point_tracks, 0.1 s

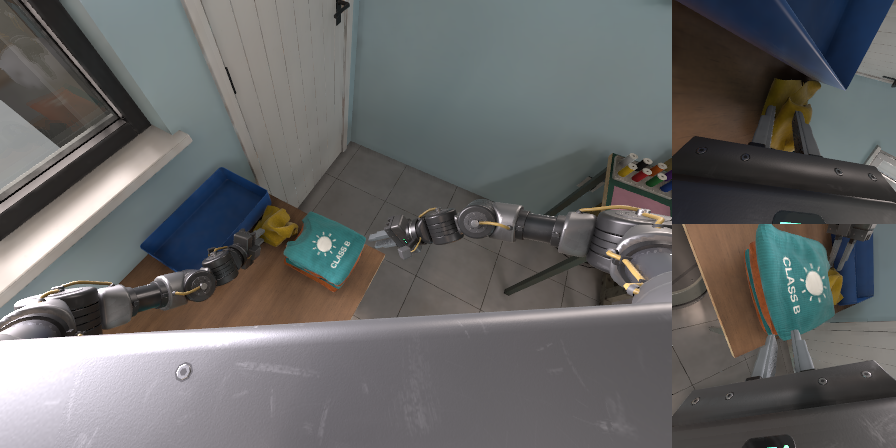R 118 50 793, -67 21 71, -64 -65 -41, 21. L -254 41 905, 25 -36 90, 20 -89 -42, 25. Base. Camera 854, 0 -48 -88
0: (411.0, 232.3, 0.708)
1: (379.2, 244.3, 0.802)
2: (371.2, 235.6, 0.785)
10: (238.7, 251.8, 0.797)
11: (259.6, 229.4, 0.895)
12: (258.6, 241.1, 0.914)
base: (0.000, 0.000, 0.000)

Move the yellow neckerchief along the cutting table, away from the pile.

0: (411.1, 232.3, 0.708)
1: (379.2, 244.3, 0.801)
2: (371.2, 235.6, 0.785)
10: (239.2, 250.1, 0.804)
11: (259.9, 228.1, 0.903)
12: (258.9, 239.7, 0.921)
